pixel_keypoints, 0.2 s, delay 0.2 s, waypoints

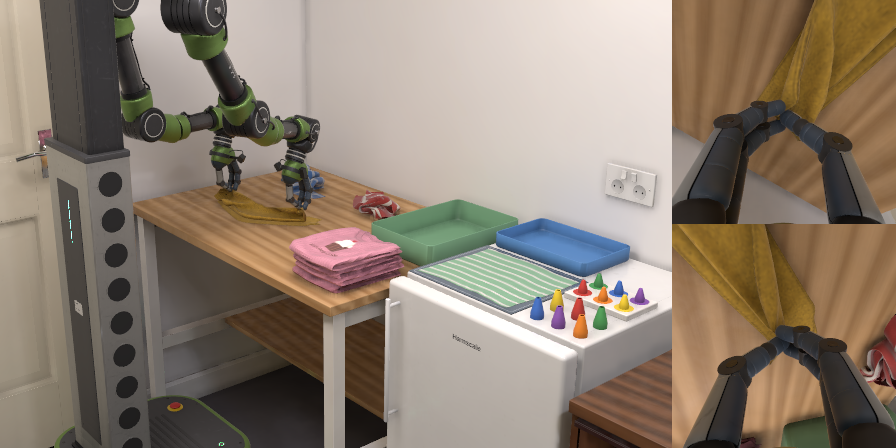R -108 -57 2892, 14 87 47, 64 -44 63, 0, tips 0 -3 144, 12 0 144, -12 5 146. L -340 -119 3073, 16 83 53, -53 53 -66, 0, tips 0 4 144, 12 -7 146, -12 -4 145. Base. Camera 956, 0 -94 -33

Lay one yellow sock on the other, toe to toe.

R462433509468486511472481510t500529479i500480488m500474485 L399403518398458508403454512t500470479i500524487m500524486 B500500500
